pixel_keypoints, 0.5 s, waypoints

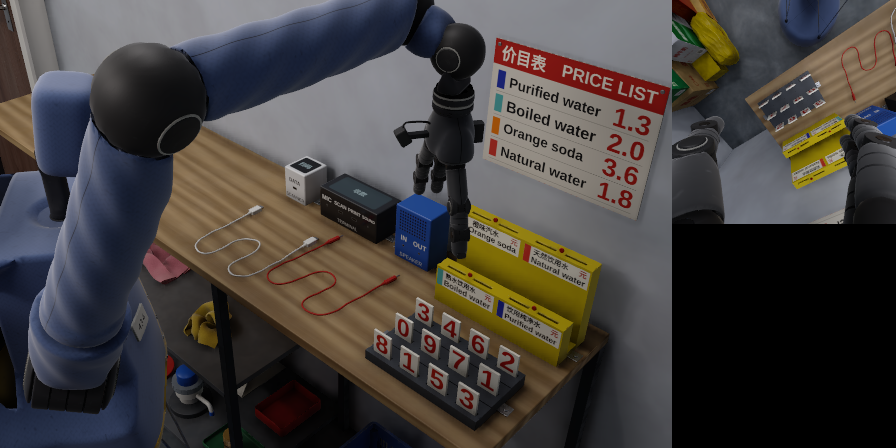R 169 -19 1198, 0 83 55, -16 -55 82, 152, tips 0 -92 177, 15 90 178, -15 90 178. Base. Camera 1884, -1 -83 -55

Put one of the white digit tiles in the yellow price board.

R610379500621526500591439500 B529486515
